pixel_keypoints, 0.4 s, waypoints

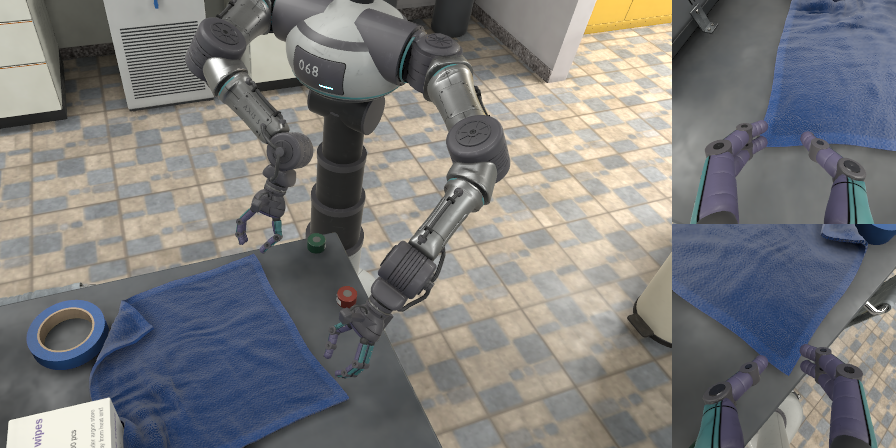R -140 32 987, -39 88 29, -90 -42 9, 26, tips 0 -19 96, 8 18 97, -8 18 97. L 1 199 832, -56 79 22, -53 -56 64, 26, tips 0 19 96, 8 -18 97, -8 -18 97. Camera 792, 6 -70 -71

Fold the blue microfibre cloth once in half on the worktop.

R443442505428546498404524506t500500499i500500500m500500500 L547627500490707494504737495t500500501i500500500m500500500
